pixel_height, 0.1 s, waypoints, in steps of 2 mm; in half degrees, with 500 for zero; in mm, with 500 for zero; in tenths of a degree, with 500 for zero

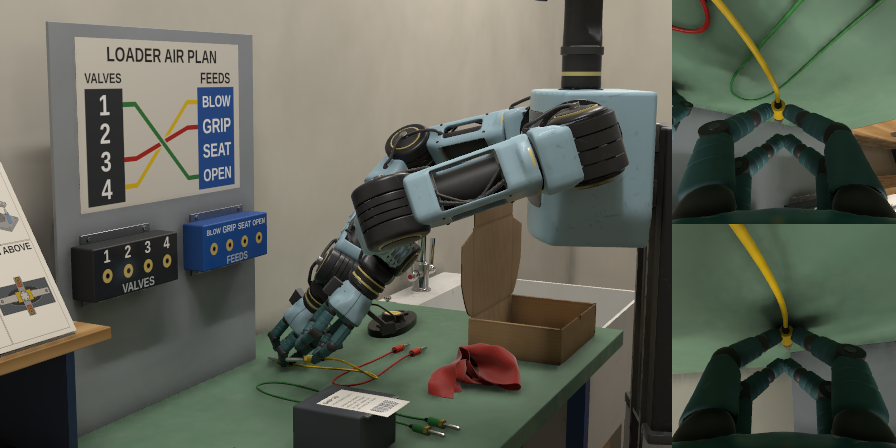R -96 519 1850, -46 78 42, -69 -2 -72, 6, tips 18 -9 130, 19 14 130, -19 5 130, -19 -5 130. L -43 456 1642, -64 77 -2, 3 0 -100, 7, tips 18 6 130, 19 -17 130, -19 -5 130, -19 5 130. Base. Camera 1444, 0 15 99, 100 0 0

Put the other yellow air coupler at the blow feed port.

R285351462501500499494t501523487i500465479m500470477r500530477 L308348494500500500493t500490496i505517493m500514493r500486493 B500500500
